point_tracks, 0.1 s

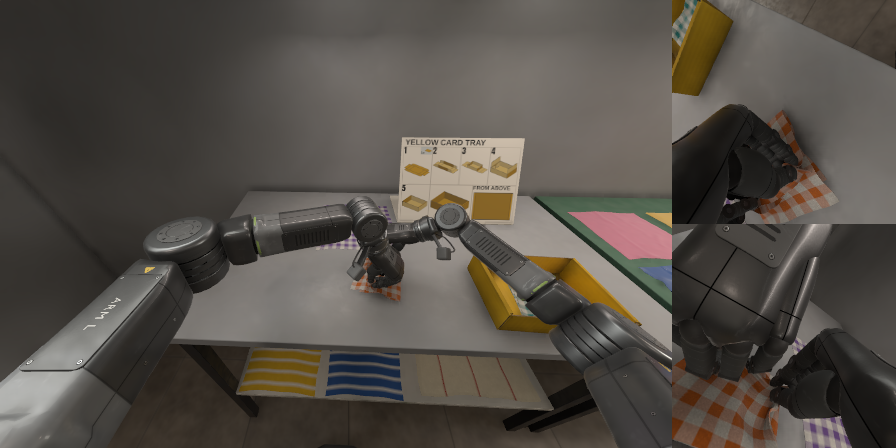R 121 97 650, -30 70 65, -92 -39 -1, 0, tips 16 41 125, 21 53 127, 2 48 124, -12 47 121, -28 49 109. L 101 150 583, -24 56 79, -92 -39 0, 0, tips 14 -39 125, 21 -51 125, 4 -50 127, -12 -47 122, -27 -49 110. Base. Head 2 34. Camera 1356, 0 -78 -62
0: (396.5, 228.1, 0.572)
1: (379.9, 257.6, 0.650)
2: (373.6, 254.9, 0.650)
3: (0.016, 0.041, 0.125)
4: (0.021, 0.053, 0.127)
5: (0.002, 0.048, 0.124)
6: (-0.012, 0.047, 0.121)
7: (-0.028, 0.049, 0.109)
10: (394.5, 261.3, 0.488)
11: (370.1, 279.2, 0.583)
12: (377.2, 282.2, 0.583)
13: (0.014, -0.039, 0.125)
14: (0.021, -0.051, 0.125)
15: (0.004, -0.050, 0.127)
16: (-0.012, -0.047, 0.122)
17: (-0.027, -0.049, 0.110)
base: (0.000, 0.000, 0.000)
head: (0.036, 0.594)

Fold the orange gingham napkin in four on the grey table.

0: (397.0, 229.3, 0.573)
1: (380.4, 258.6, 0.652)
2: (374.0, 255.9, 0.652)
3: (0.020, 0.079, 0.104)
4: (0.019, 0.027, 0.114)
5: (0.005, 0.040, 0.120)
10: (394.9, 262.8, 0.490)
11: (370.5, 280.4, 0.586)
12: (377.6, 283.4, 0.586)
13: (0.020, -0.078, 0.103)
14: (0.019, -0.031, 0.116)
15: (0.005, -0.036, 0.119)
16: (-0.012, -0.048, 0.121)
head: (0.034, 0.594)
